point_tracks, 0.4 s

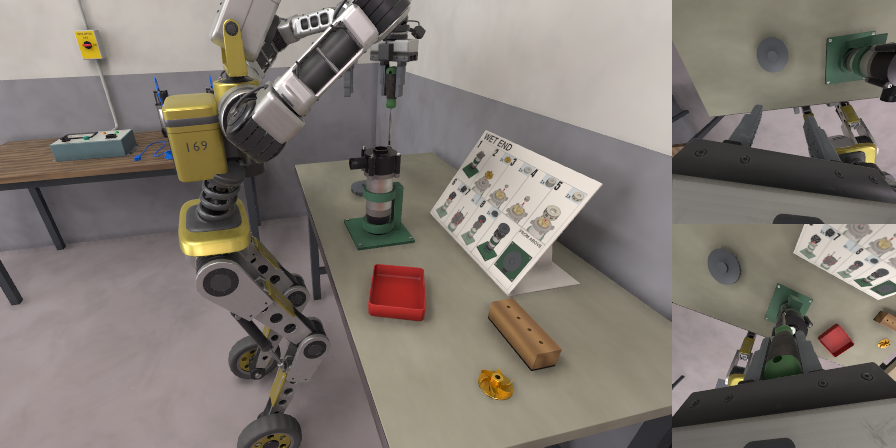R 145 -345 945, 3 87 49, 75 30 -59, 33. L 39 -416 1137, 2 87 49, -14 48 -86, 58. Base. Camera 565, -2 -87 -49
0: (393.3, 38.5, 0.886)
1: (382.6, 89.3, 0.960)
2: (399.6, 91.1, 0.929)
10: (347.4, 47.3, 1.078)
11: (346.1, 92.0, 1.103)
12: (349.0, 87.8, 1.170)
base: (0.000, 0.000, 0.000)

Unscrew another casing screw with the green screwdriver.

0: (393.4, 40.8, 0.888)
1: (382.9, 92.8, 0.943)
2: (398.5, 91.8, 0.950)
10: (347.6, 47.3, 1.078)
11: (346.3, 92.0, 1.103)
12: (349.1, 87.8, 1.170)
